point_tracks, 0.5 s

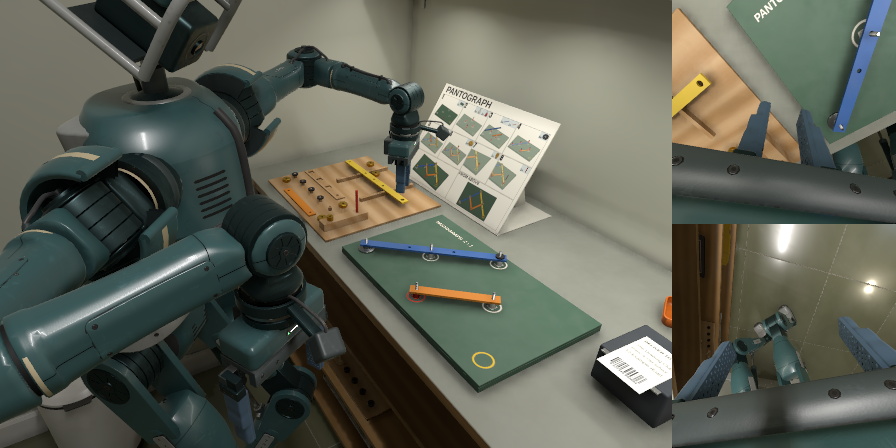R -60 188 554, 2 85 52, -58 44 -69, 110. L 160 -95 1180, 3 86 52, -37 49 -79, 30. Base. Camera 676, -3 -86 -52
0: (272.1, 308.7, 0.491)
1: (316.6, 354.3, 0.598)
2: (240.7, 432.2, 0.509)
10: (403.8, 135.9, 1.118)
11: (399.0, 187.8, 1.160)
12: (404.4, 179.0, 1.199)
base: (0.000, 0.000, 0.000)

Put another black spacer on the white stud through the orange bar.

0: (272.1, 308.6, 0.491)
1: (316.6, 354.3, 0.599)
2: (240.8, 432.2, 0.509)
10: (350.5, 127.6, 1.213)
11: (348.5, 175.9, 1.255)
12: (353.6, 167.9, 1.295)
